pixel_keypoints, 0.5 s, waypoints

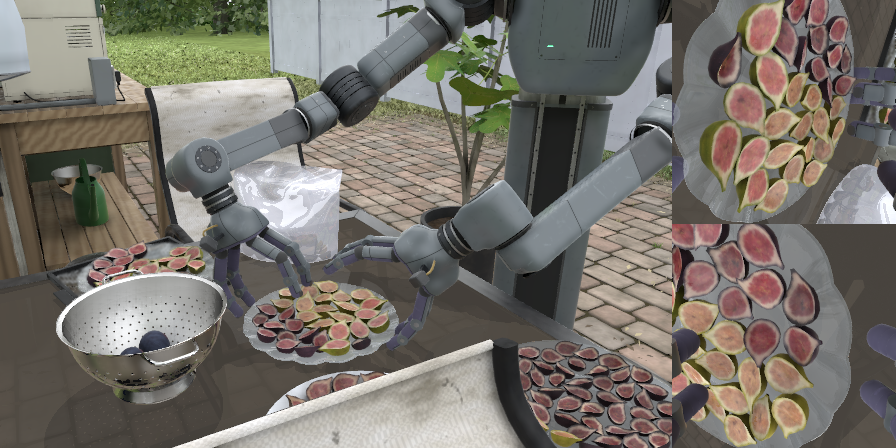R -120 128 1035, 44 88 17, -82 33 47, 116, tips 22 -68 176, 22 67 176, -22 67 176, -22 -68 176. L 54 127 962, -68 54 49, -64 -77 -4, 145, tips 22 82 176, 22 -82 176, -22 -81 176, -22 82 176. Camera 547, 0 -93 -37

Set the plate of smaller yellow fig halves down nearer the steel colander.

R390504504452572502394605504t500500500i500500500m500501500r500499500 L599548485515548486574656487t500501500i500501500m500501500r500500501
